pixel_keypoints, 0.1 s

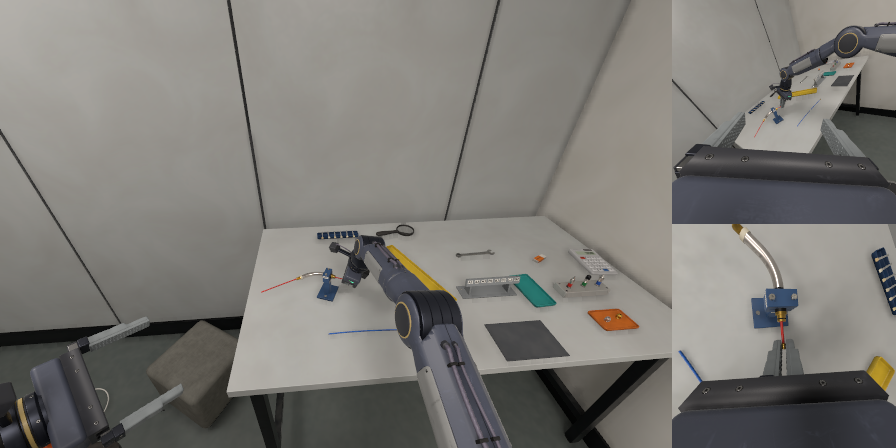R 34 186 960, -26 54 80, 30 -75 60, 6. L -271 201 429, 65 -24 72, 63 70 -34, 110. Camera 764, 0 -84 -54

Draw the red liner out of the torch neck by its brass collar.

R530561490517586495518581488 L211783500339755501303645500
